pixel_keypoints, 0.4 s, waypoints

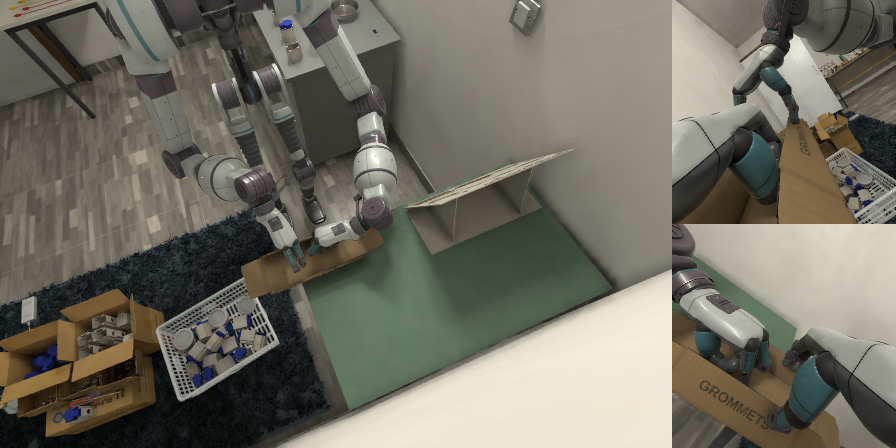R -133 92 1082, 18 61 77, 41 67 -62, 81, tips 21 8 153, 30 109 155, 6 109 154. L -69 94 1136, -43 60 68, 81 -8 58, 0, tips 30 -54 100, 26 -61 154, 8 -54 93. Base. Camera 1820, -9 -45 -89

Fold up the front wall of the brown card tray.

R428488496437509493444540497t500506500i500500500m500500500 L493512512481542511476544512t500500500i500500499m500500500 B500500500
